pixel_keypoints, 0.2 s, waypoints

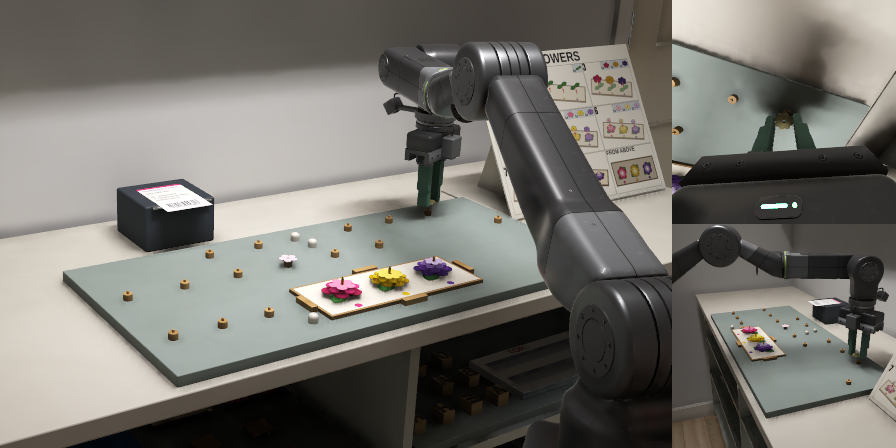R 159 -47 1771, -5 94 33, 54 -26 80, 26. Base. Camera 597, 5 -94 -34

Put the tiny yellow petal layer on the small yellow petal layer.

R595348482583455484595447481 B500500500
